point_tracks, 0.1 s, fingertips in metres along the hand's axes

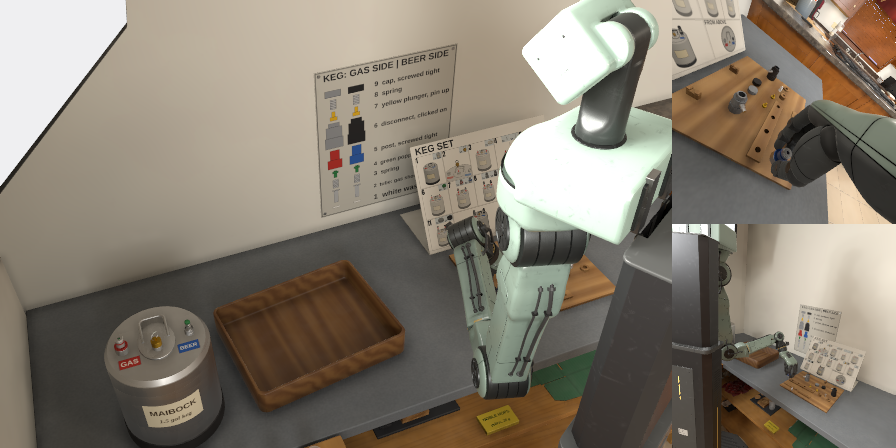R 408 163 1795, 3 77 64, 95 -22 22, 18, tips 20 36 149, 31 73 150, 8 73 150, -14 52 68. Base. Camera 2115, -3 -77 -64
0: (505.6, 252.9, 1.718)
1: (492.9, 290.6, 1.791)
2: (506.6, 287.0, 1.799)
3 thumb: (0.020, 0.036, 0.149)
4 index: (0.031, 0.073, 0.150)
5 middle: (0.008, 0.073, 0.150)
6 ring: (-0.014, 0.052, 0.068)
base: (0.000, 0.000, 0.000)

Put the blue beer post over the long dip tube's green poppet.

0: (494.8, 252.7, 1.702)
1: (485.5, 290.5, 1.775)
2: (493.2, 287.3, 1.783)
3 thumb: (0.022, 0.050, 0.145)
4 index: (0.029, 0.066, 0.148)
5 middle: (0.008, 0.067, 0.147)
